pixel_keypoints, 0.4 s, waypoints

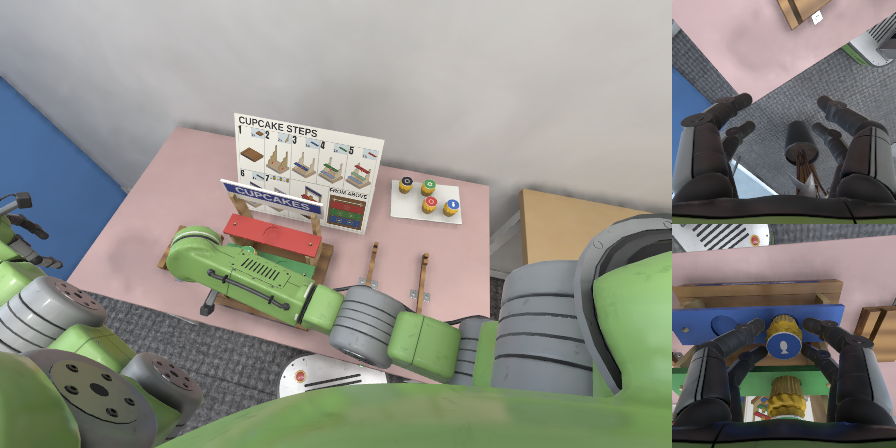R -231 151 724, 2 40 92, -96 -25 13, 41, tips 18 -29 147, 18 29 146, -18 29 147, -18 -29 147. L -615 63 604, 0 48 88, 67 65 -35, 71, tips 18 44 146, 18 -43 146, -18 -44 147, -18 44 146. Base. Camera 827, 0 -48 -88

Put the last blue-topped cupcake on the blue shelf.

R394576424426600435399588437t500500500i500500500m500501500r500499500 L145503500211569498198521502t500500500i500499500m500500500r500500500 B500500500
